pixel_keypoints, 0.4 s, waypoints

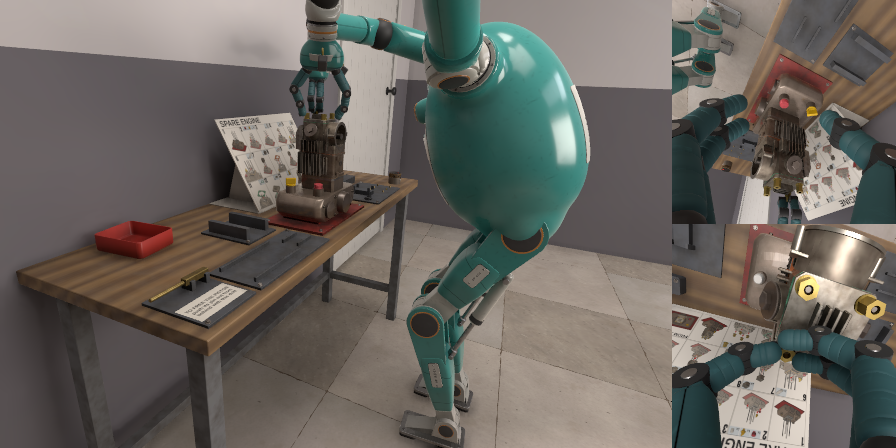R -53 -321 1173, -4 94 34, -11 33 -94, 2, tips 0 -11 129, 12 4 128, -12 14 131. L -34 -253 898, -4 82 57, -100 -4 -2, 63, tips 0 41 145, 12 -39 147, -12 -39 147. Base. Camera 1063, 4 -94 -33

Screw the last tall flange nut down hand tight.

R481268495482334489478334501t500505496i500500500m500494497 L485244500464328500504330500t500500500i500499500m500500500 B500500500
